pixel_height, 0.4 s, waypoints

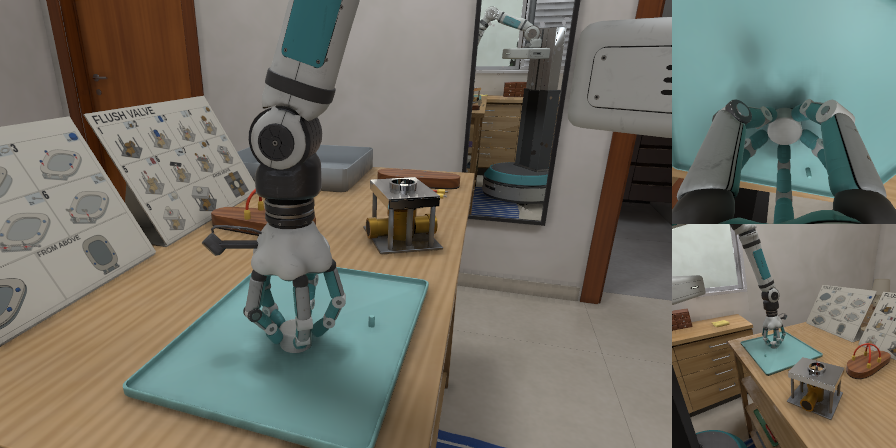R -58 340 530, 0 100 0, 82 0 57, 41, tips 0 -27 147, 27 -9 146, 17 23 147, -17 24 146, -27 -9 146. Base. Camera 372, 0 35 94, 100 1 0

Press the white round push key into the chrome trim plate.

R294325032500500500496t500503500i498501500m498498501r501498500l502501500 B500500500
